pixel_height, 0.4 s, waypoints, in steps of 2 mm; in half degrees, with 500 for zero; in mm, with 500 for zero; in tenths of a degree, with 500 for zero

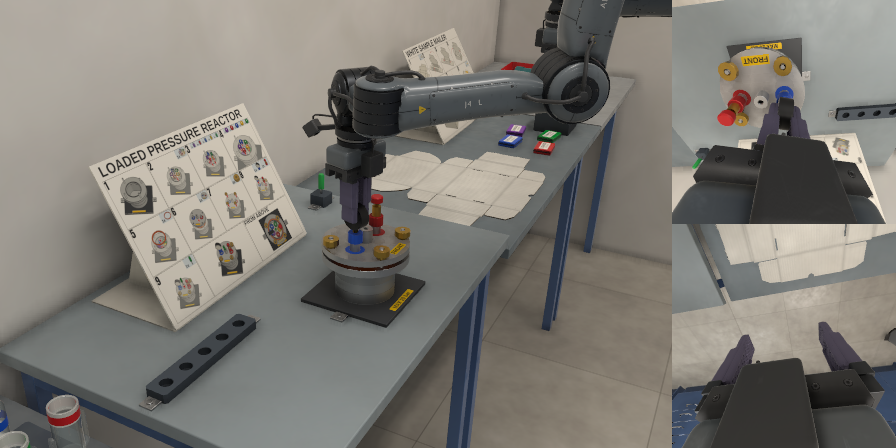R 481 411 1593, 0 100 0, 47 0 88, 94. L 38 513 1122, 0 100 0, -71 0 -71, 17. Base. Camera 1510, 0 43 90, 100 -1 0

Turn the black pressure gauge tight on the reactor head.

R551082550 L354211499500535501537
